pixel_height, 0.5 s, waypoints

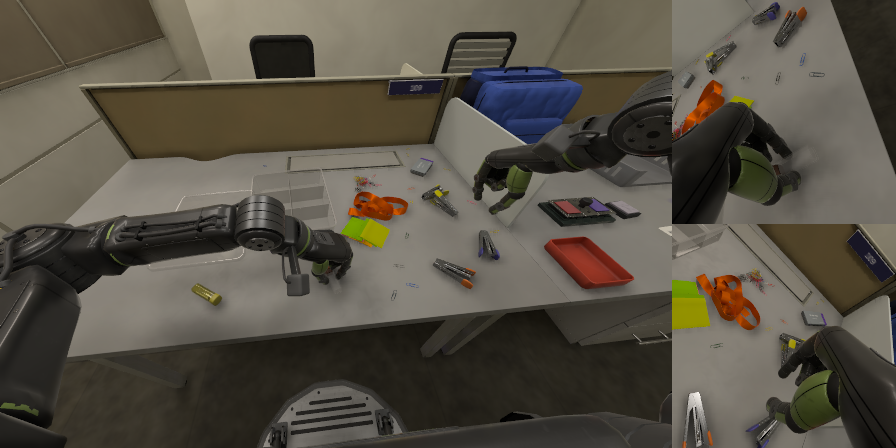R 290 280 332, 0 100 0, -27 0 96, 14, tips 15 27 124, 15 67 125, 6 44 74, -10 40 66, -21 39 60. L -6 425 254, 0 100 0, -91 0 -42, 7, tips 15 -30 125, 16 -59 126, 6 -44 72, -10 -40 64, -21 -39 58. Base. Head -6 46. Camera 441, 0 72 70, 100 0 0

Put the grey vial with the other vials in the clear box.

R486200161500500500499t500500500i500499500m500499500r500500499l500500500 L316244096497507507493t502486496i502513496m500500494r500500494l500500495 B500500500 E500500
